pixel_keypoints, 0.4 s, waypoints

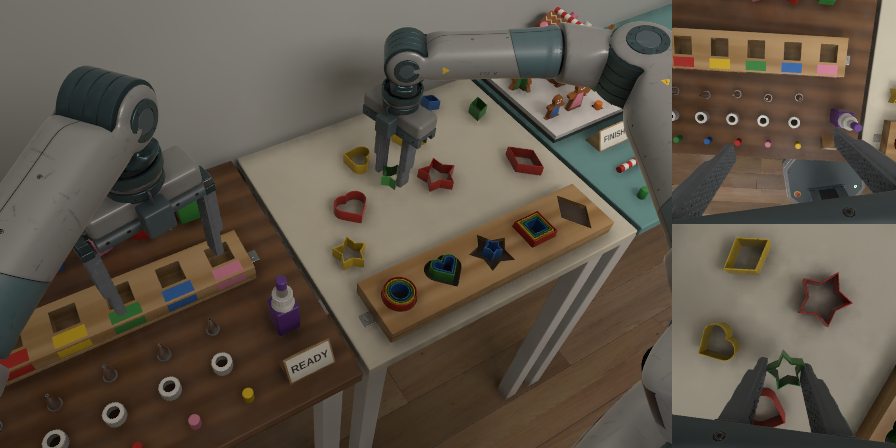R 107 -100 1120, -2 63 78, 70 56 -44, 44. L -211 60 736, -2 63 77, 76 -50 42, 128. Base. Camera 865, 2 -63 -78

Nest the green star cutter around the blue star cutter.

R637403416612460425634491420 L309477499381525499278619499 B500500500
